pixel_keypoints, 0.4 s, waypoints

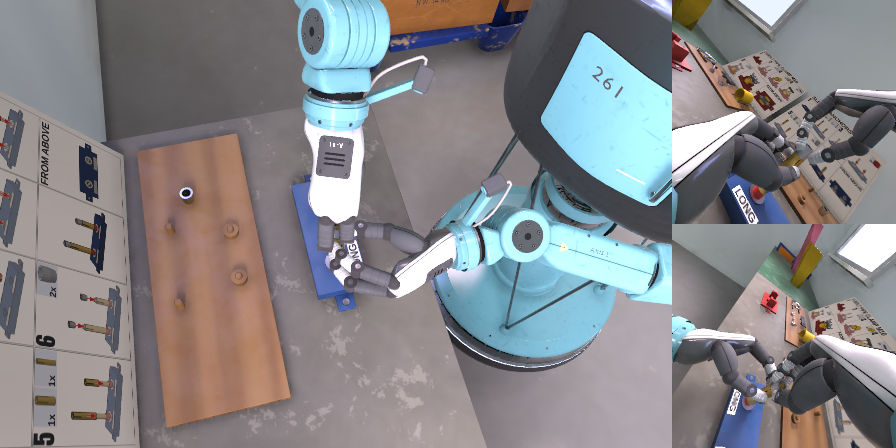R 3 1 665, -2 45 89, -14 88 -45, 7, tips 11 36 123, 24 56 124, 5 60 126. L 7 22 694, -93 -35 15, 38 -82 43, 13, tips 15 -32 124, 21 -59 125, 4 -60 124. Base. Camera 720, 3 -45 -89

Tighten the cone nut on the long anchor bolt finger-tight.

R505417500504482502499518498t499496500i500502500m499503500 L599580500511507501500546498t500503500i500498500m500497500 B500500500
